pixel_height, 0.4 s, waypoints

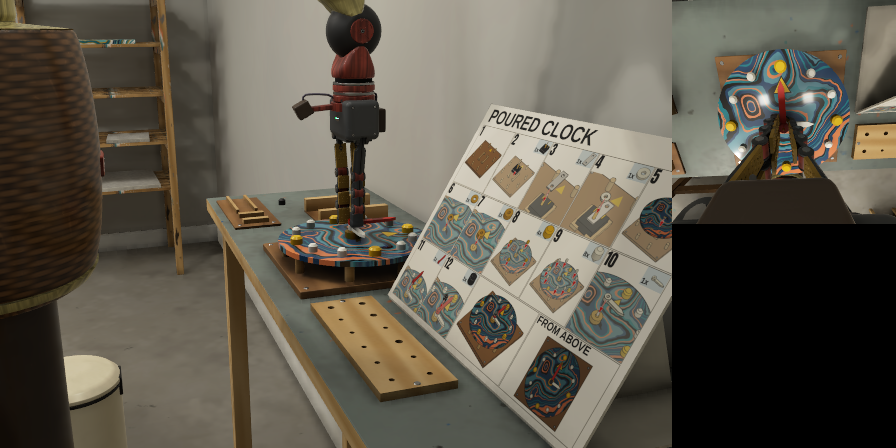R 26 284 1075, 0 100 0, 30 0 -95, 14. Base. Camera 369, 0 27 96, 100 1 0

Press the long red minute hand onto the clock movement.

R353211087500499499512 B500500501
